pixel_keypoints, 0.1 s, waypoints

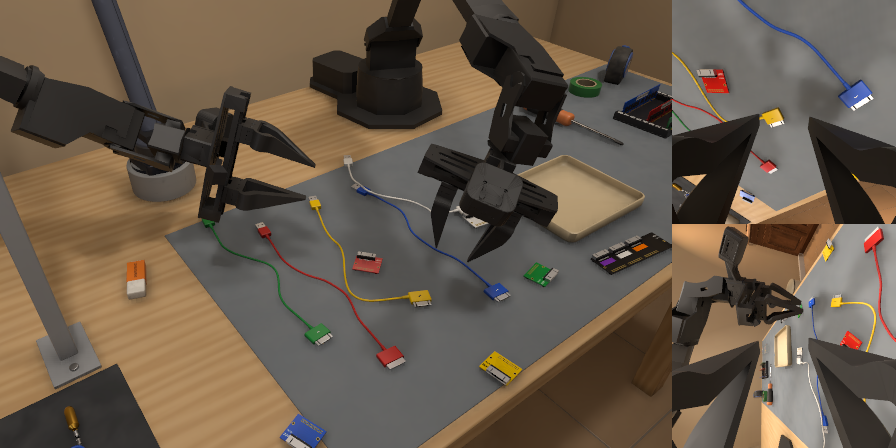R -40 -52 645, 96 26 11, -28 87 40, 39. L 142 27 669, -27 79 55, 90 40 -14, 39. Camera 498, -1 -79 -61

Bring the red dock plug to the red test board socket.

R357394507467390511454463518 L652428492629582470581541484
